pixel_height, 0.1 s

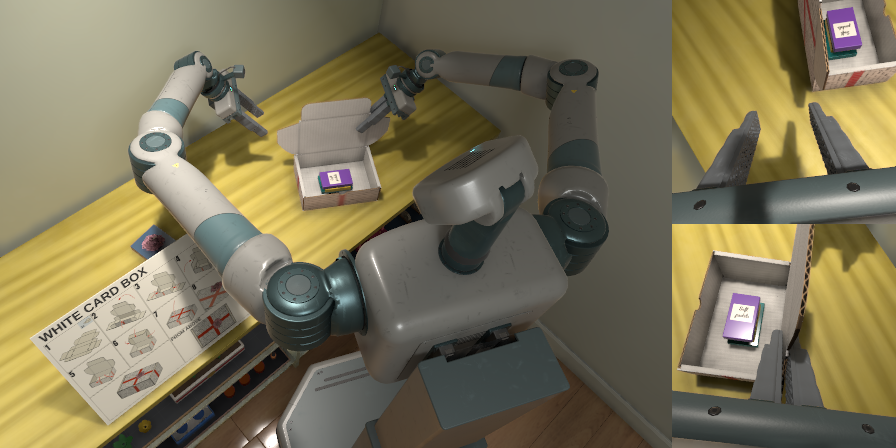R 171 1205 1007, -60 79 -15, -22 3 98, 5. L -105 1205 1001, 56 82 12, 21 0 -98, 56. Base. Camera 1367, 7 86 50, 100 -8 0

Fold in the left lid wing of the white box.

R359126158500500501495 L269121161499500499500 B500500500
